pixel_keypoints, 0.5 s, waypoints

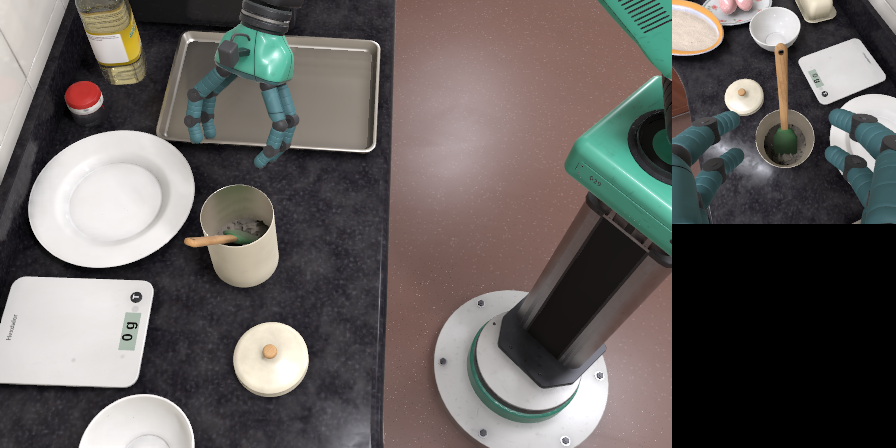R -129 -105 901, -27 89 37, -92 -36 18, 75, tips 18 -45 147, 18 46 147, -18 45 147, -18 -45 147. Camera 1002, 2 -51 -86

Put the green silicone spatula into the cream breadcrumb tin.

R420239498434393500367355501t500499500i500500501m500500501r500500500
